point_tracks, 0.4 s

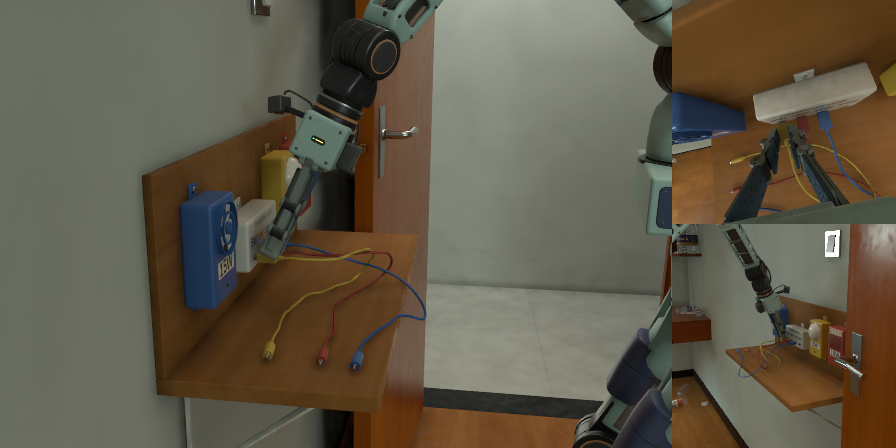R -81 23 985, -43 88 18, 13 -14 98, 17. Camera 368, 0 -97 -25
0: (312.5, 160.5, 0.963)
1: (272.1, 242.5, 0.967)
2: (277.9, 238.1, 1.003)

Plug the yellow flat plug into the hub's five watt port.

0: (305.3, 160.4, 0.965)
1: (266.1, 241.0, 0.977)
2: (269.4, 238.7, 0.996)
